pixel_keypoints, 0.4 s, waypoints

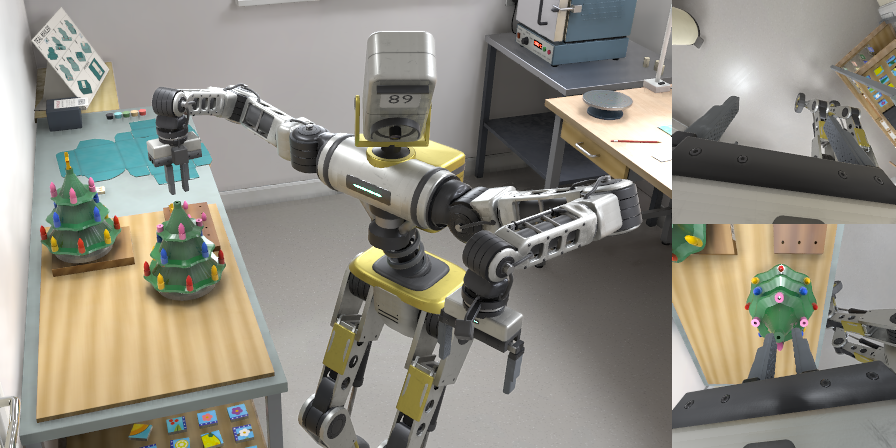R -363 -85 1838, 0 86 51, 87 -25 43, 21. L 221 226 1255, 0 86 51, -74 -35 58, 110. Base. Camera 1942, 0 -86 -51

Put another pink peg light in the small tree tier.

R342383578339451577354444576 L645620500
